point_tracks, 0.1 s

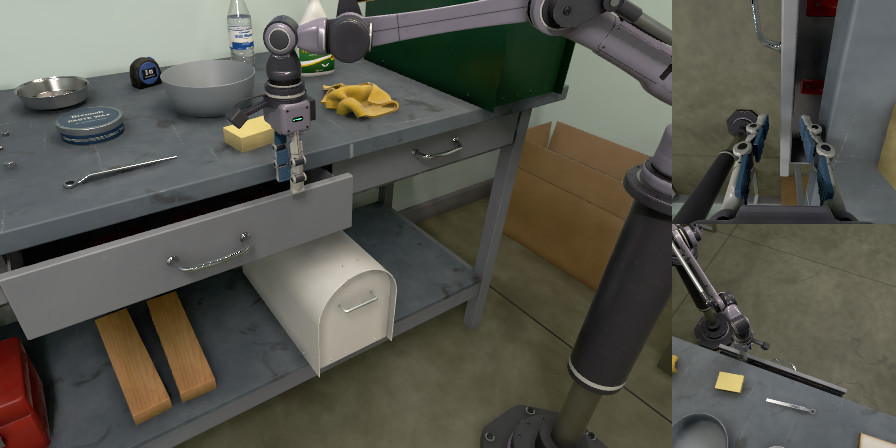R -81 -82 846, 0 83 56, -53 -47 70, 41. Camera 547, 1 -83 -56
0: (285.2, 110.5, 0.780)
1: (297.2, 183.5, 0.825)
2: (280.9, 169.4, 0.868)

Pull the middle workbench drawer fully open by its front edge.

0: (285.8, 123.4, 0.792)
1: (297.6, 194.6, 0.837)
2: (281.6, 180.1, 0.880)
